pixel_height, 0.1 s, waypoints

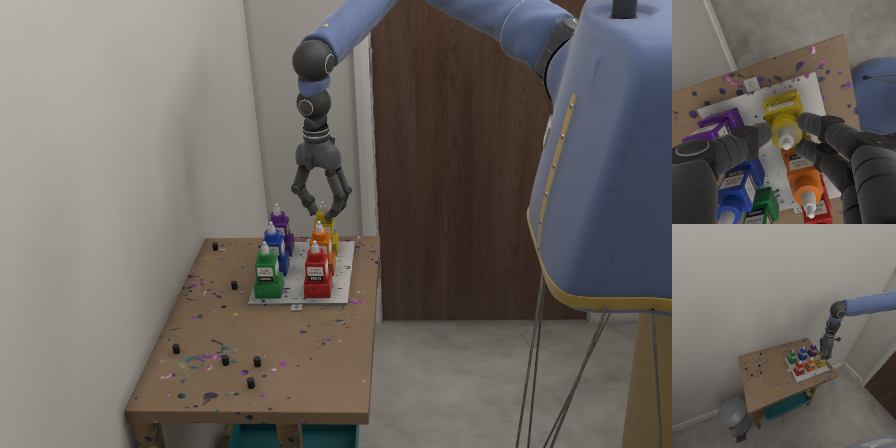R -84 825 1667, 0 100 0, 90 0 -43, 24, tips 0 -24 176, 15 23 177, -15 23 177. Base. Camera 946, -3 46 89, 100 6 0

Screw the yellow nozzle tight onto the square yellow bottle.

R322209117500550500486t500511496i500491497m500490497 B500500500
